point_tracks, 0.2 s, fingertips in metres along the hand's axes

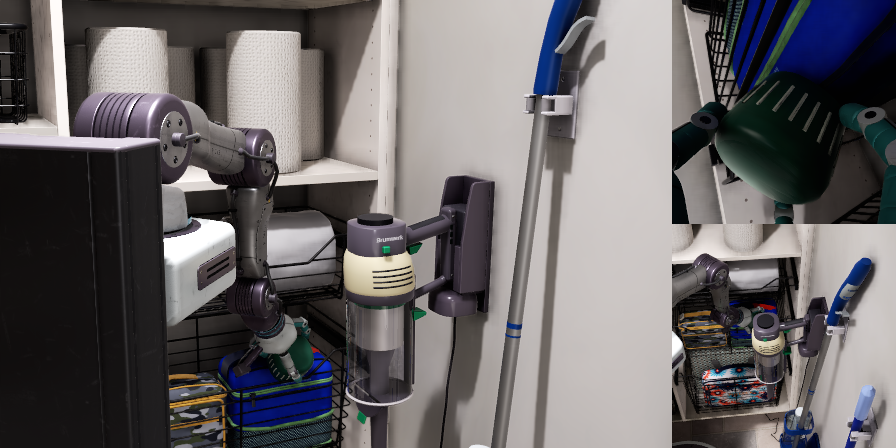R -87 240 1430, 21 54 81, -34 -74 58, 81, tips 0 -49 124, 41 24 123, -39 22 123. Camera 658, 1 -98 -20
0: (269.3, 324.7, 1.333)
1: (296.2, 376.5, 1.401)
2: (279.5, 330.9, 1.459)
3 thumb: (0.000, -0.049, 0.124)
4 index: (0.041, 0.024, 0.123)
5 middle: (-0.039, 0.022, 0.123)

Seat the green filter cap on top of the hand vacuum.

0: (266.5, 314.3, 1.304)
1: (293.6, 363.9, 1.376)
2: (278.5, 325.6, 1.425)
3 thumb: (0.000, -0.046, 0.124)
4 index: (0.030, 0.019, 0.123)
5 middle: (-0.027, 0.016, 0.122)
